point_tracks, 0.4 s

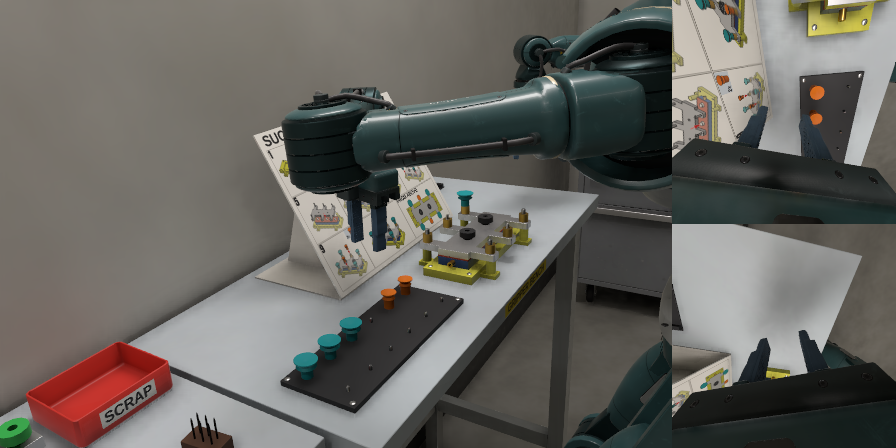R 409 -152 1298, 8 94 35, 98 0 -21, 41. L 51 23 981, 8 93 35, 60 24 -77, 45. Base. Camera 468, -8 -93 -35
0: (529.8, 94.5, 1.257)
1: (512.9, 151.9, 1.304)
2: (543.0, 151.2, 1.292)
10: (362.5, 165.2, 0.938)
11: (380.3, 242.9, 0.956)
12: (354.4, 232.4, 1.005)
base: (0.000, 0.000, 0.000)

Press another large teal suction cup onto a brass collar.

0: (529.8, 94.6, 1.256)
1: (512.9, 152.0, 1.304)
2: (543.1, 151.2, 1.291)
10: (335.1, 184.5, 0.861)
11: (354.9, 268.7, 0.878)
12: (328.2, 256.1, 0.928)
